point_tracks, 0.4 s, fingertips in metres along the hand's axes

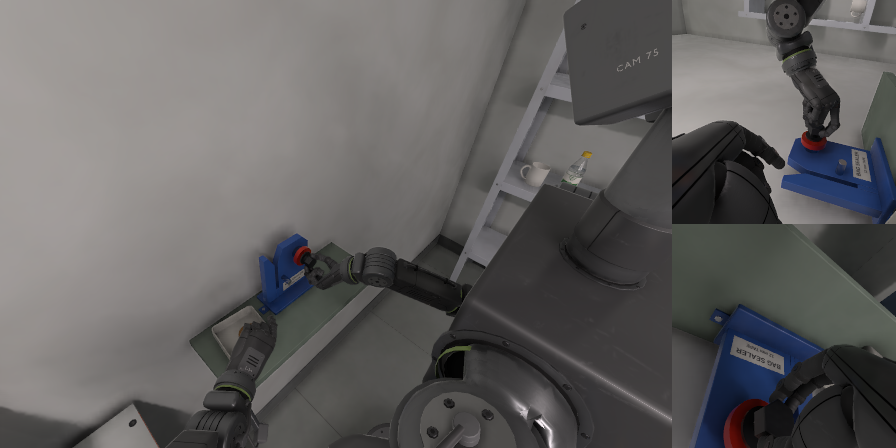R -62 100 794, -75 -45 49, -35 89 30, 23, tips 12 21 104, 20 57 105, 6 57 105, -8 33 50, -18 33 45. L -156 224 618, -29 -5 95, -58 80 -14, 44, tips 13 0 105, 13 -78 106, 5 -37 62, -9 -34 56, -18 -33 50. Base. Camera 715, 7 -78 -62
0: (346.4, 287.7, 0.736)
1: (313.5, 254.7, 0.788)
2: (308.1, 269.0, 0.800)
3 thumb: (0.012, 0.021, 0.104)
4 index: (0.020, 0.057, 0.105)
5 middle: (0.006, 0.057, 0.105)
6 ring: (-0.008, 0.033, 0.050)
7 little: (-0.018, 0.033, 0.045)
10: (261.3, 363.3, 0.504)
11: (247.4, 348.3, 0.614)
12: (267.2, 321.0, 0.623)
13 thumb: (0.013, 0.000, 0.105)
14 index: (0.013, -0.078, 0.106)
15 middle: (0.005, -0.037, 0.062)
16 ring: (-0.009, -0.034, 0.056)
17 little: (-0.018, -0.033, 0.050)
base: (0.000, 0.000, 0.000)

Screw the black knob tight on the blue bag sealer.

0: (346.1, 288.1, 0.735)
1: (314.2, 258.8, 0.800)
2: (306.5, 265.5, 0.785)
3 thumb: (0.014, 0.040, 0.098)
4 index: (0.019, 0.047, 0.103)
5 middle: (0.005, 0.051, 0.103)
6 ring: (-0.008, 0.034, 0.049)
7 little: (-0.018, 0.034, 0.043)
10: (261.2, 363.5, 0.503)
11: (247.4, 348.3, 0.613)
12: (267.1, 321.1, 0.622)
